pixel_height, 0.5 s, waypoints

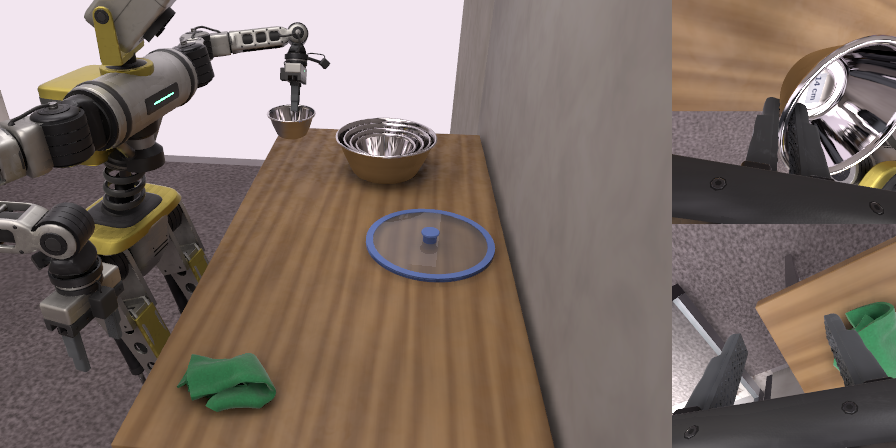R -366 610 644, 0 100 0, 33 0 94, 64. L -124 579 1614, -5 91 -40, -9 -41 -91, 10. Base. Camera 767, 0 52 85, 100 0 0

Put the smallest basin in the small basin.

R098345157500500500500 L334096216499472500490 B500500500
